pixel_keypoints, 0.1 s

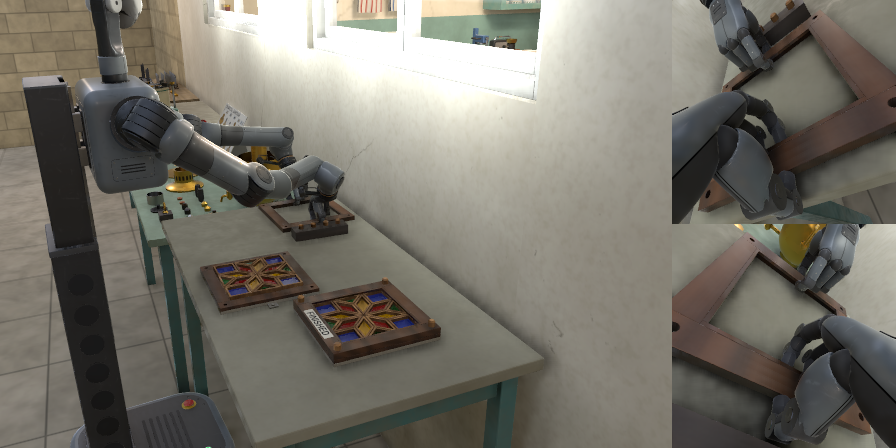R -57 1 1983, 1 92 39, -25 -38 89, 16, tips 17 23 107, 26 67 108, 6 44 73, -13 40 64. L -147 -71 2166, 4 94 34, -56 -26 78, 16, tips 17 -23 107, 26 -67 108, 6 -44 72, -13 -40 64. Base. Camera 1547, -2 -93 -37

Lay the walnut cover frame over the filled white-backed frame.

R481443498482496502481493495t502515496i499485494m500500497r500500497 L456416498456464496460466501t502486496i499515494m500500497r500500497
